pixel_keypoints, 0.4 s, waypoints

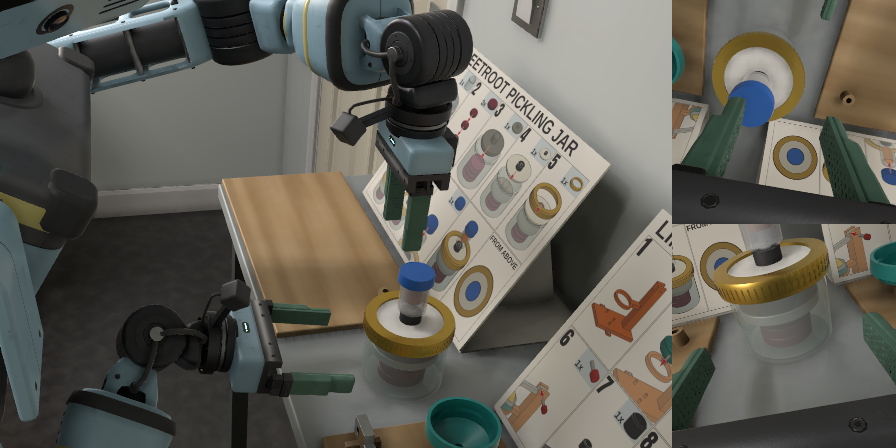R -6 146 985, 94 9 32, 23 53 -82, 110. L 75 1 951, -7 85 52, -26 -52 82, 56. Base. Camera 690, 8 -85 -52

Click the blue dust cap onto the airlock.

R394676500 L538313533518432530537480532 B500500500
